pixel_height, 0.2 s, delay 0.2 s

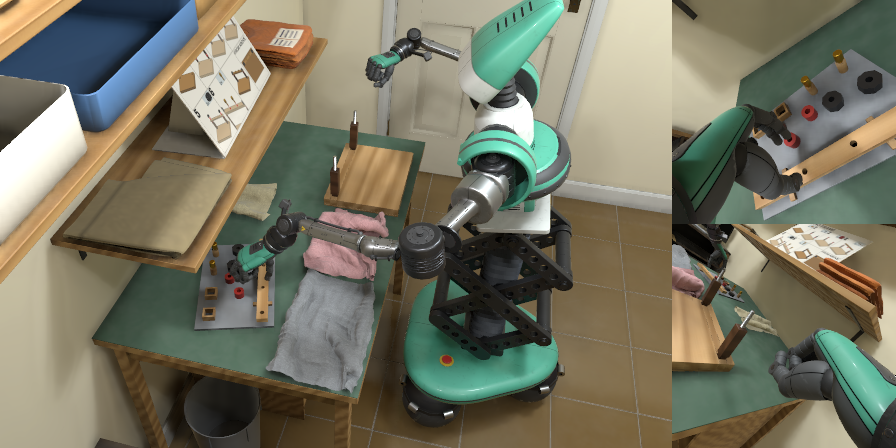R 131 1123 1913, -40 86 -32, -68 -51 -53, 0, tips 35 65 102, 20 42 64, 5 40 64, -10 38 59, -22 37 55. L -204 1215 1127, 0 100 0, 100 0 5, 46, tips 15 -16 125, 24 -77 126, 7 -77 125, -10 -40 66, -21 -39 60. Base. Camera 1286, 0 67 74, 100 0 0

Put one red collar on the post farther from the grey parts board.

R372087163t500500501i500500500m500500500r500499500l500500500 L246280060500500500497t500498500i500501500m500501500r500499500l500500499 B500500500
